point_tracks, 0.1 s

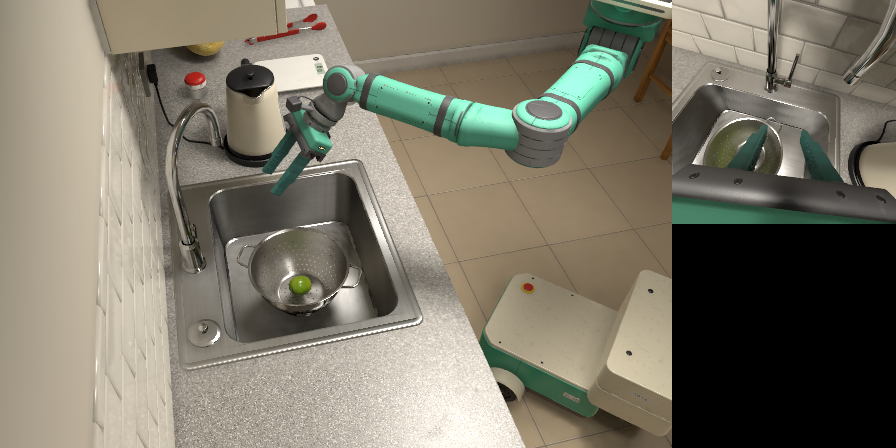R -139 -100 1401, -58 67 46, -34 -71 62, 60. Camera 2018, 0 -68 -73
0: (302.4, 138.4, 1.346)
1: (277.8, 190.4, 1.376)
2: (267.7, 166.3, 1.426)

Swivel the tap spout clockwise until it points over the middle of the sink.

0: (300.4, 120.2, 1.352)
1: (267.5, 168.4, 1.372)
2: (260.1, 144.8, 1.423)
